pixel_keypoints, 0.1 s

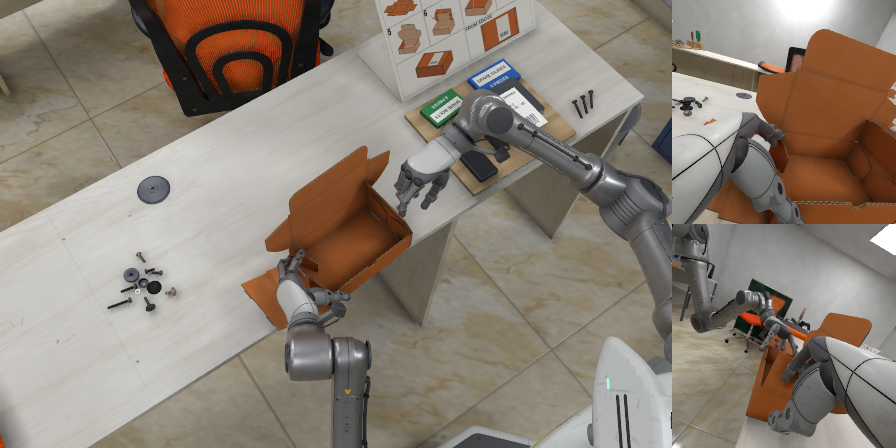R 157 -33 1377, -22 74 64, -82 21 -53, 29, tips 13 18 134, 17 80 136, 7 47 80, -11 43 72. L -29 102 1349, 47 -24 85, 78 57 -27, 104, tips 9 12 133, 27 -113 135, 7 -113 135, -11 -43 71. Base. Camera 1302, -1 -47 -88

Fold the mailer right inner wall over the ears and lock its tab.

R586409506577473508559485502t500500500i499505500m500500499r500500500 L453605501509603501461548501t500499500i498503501m500500500r500500500 B500500500
